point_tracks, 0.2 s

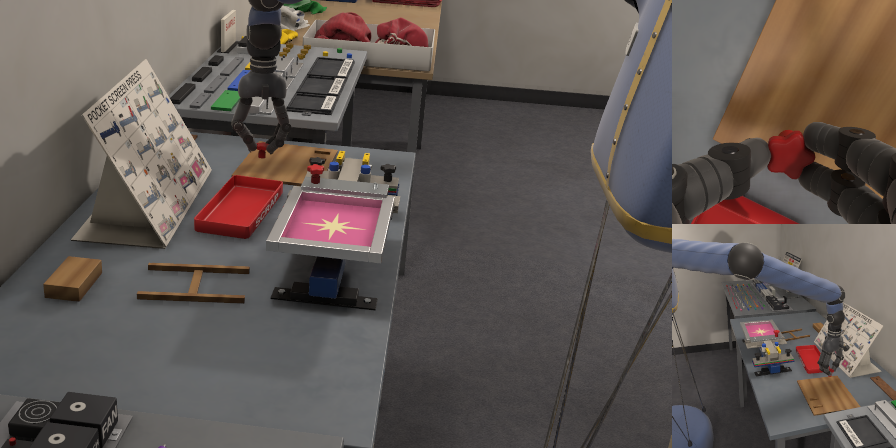R -177 -191 2106, -6 91 42, 97 -4 23, 20, tips 0 -21 176, 15 23 178, -15 21 178. Base. Camera 801, 5 -91 -42
0: (261.3, 92.9, 2.056)
1: (251.5, 142.2, 2.102)
2: (268.3, 141.9, 2.111)
3: (0.000, -0.021, 0.176)
4: (0.015, 0.023, 0.178)
5: (-0.015, 0.021, 0.178)
base: (0.000, 0.000, 0.000)

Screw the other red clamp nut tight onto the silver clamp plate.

0: (267.7, 77.8, 2.021)
1: (260.9, 128.4, 2.067)
2: (271.5, 127.9, 2.075)
3: (0.000, -0.008, 0.171)
4: (0.015, 0.012, 0.175)
5: (-0.015, 0.010, 0.174)
